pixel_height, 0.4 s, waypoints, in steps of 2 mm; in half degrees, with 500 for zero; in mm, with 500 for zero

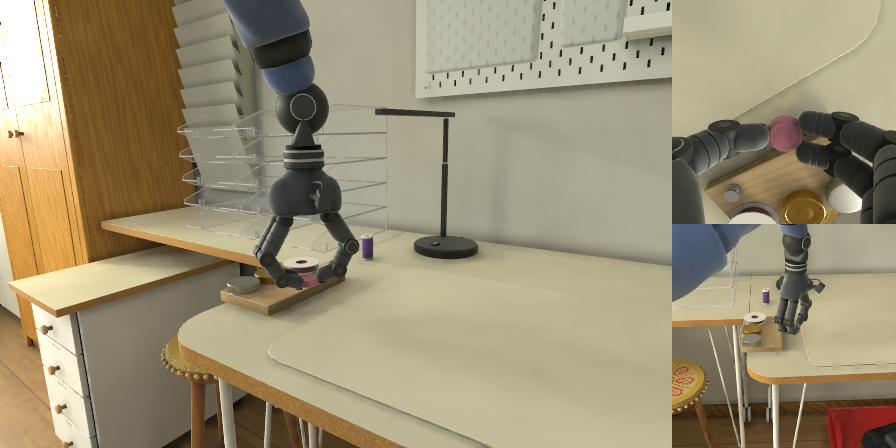R -49 225 637, -1 100 0, -94 0 -34, 24, tips 0 -25 158, 15 21 160, -15 22 160. Camera 1011, -1 20 98, 100 3 0

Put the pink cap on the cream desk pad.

R363286392499532499486t500504498i500496499m500495498
